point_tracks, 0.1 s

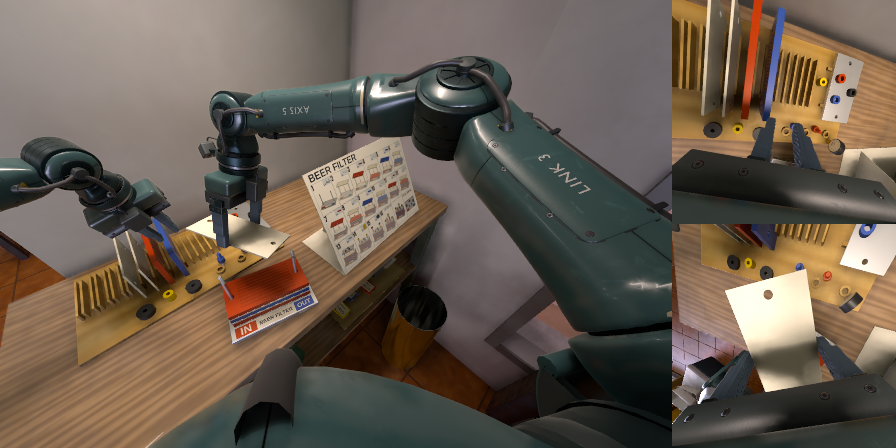R -190 9 446, -19 85 49, 29 -42 86, 87. L -382 17 500, 2 49 87, 75 -58 31, 25. Base. Camera 503, 0 -74 -67
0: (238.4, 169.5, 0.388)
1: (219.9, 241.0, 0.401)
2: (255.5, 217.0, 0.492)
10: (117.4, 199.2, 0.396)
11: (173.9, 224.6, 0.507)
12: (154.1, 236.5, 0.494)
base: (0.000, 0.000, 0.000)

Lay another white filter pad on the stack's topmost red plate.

0: (237.2, 174.8, 0.382)
1: (228.8, 247.4, 0.402)
2: (253.6, 220.5, 0.487)
10: (127.1, 198.4, 0.423)
11: (171.0, 226.9, 0.531)
12: (150.2, 236.8, 0.512)
